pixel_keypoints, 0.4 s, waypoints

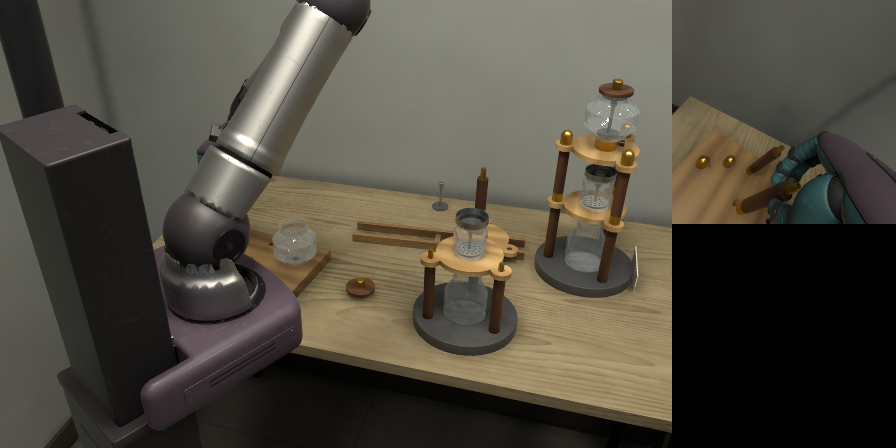R -234 -76 1385, 3 85 52, -86 -24 45, 12, tips 15 32 124, 24 59 125, 6 59 126, -10 43 56, -22 41 51. Base. Camera 848, -3 -85 -52

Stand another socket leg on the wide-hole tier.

R428308422438399427430395425t500514495i498493498m500491496r500500500l501499501
